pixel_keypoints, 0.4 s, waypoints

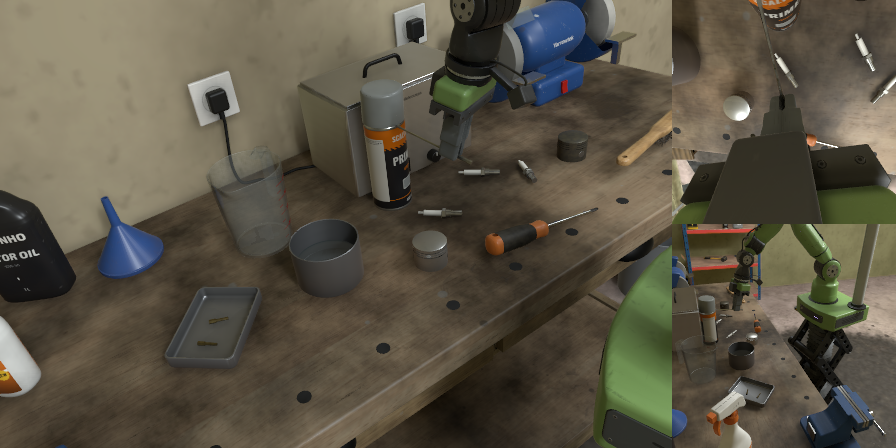R 174 -114 835, -4 71 70, 64 -52 57, 4. Camera 551, -15 -81 -57

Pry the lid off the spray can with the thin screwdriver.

R629276502608387505615378502
